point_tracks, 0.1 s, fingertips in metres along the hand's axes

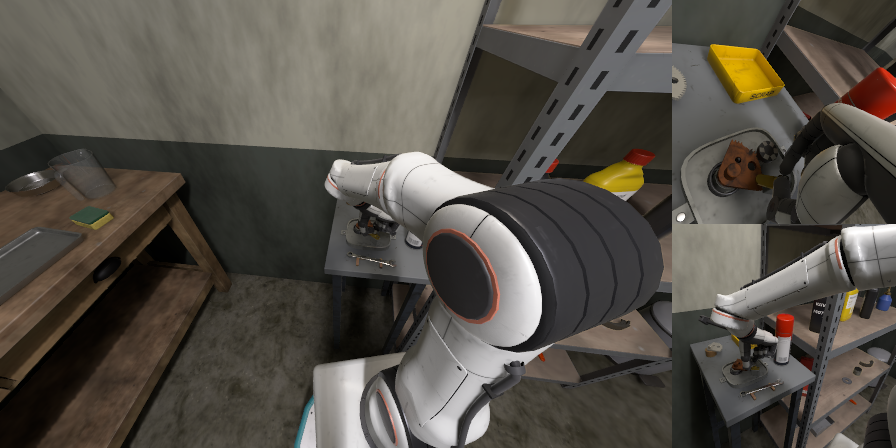R 135 29 770, -1 71 70, 92 -26 28, 0, tips 25 51 155, 26 79 157, 9 62 92, -14 59 82, -30 59 74. Base. Camera 616, 0 -71 -70
0: (379.7, 204.6, 0.685)
1: (371.9, 232.3, 0.767)
2: (377.0, 230.7, 0.772)
3 thumb: (0.025, 0.051, 0.155)
4 index: (0.026, 0.079, 0.157)
5 middle: (0.009, 0.062, 0.092)
6 ring: (-0.014, 0.059, 0.082)
7 little: (-0.030, 0.059, 0.074)
base: (0.000, 0.000, 0.000)

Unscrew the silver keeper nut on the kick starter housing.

0: (379.9, 204.5, 0.684)
1: (372.9, 232.8, 0.763)
2: (376.4, 229.8, 0.773)
3 thumb: (0.026, 0.061, 0.150)
4 index: (0.028, 0.070, 0.152)
5 middle: (0.009, 0.063, 0.089)
6 ring: (-0.015, 0.061, 0.080)
7 little: (-0.031, 0.060, 0.072)
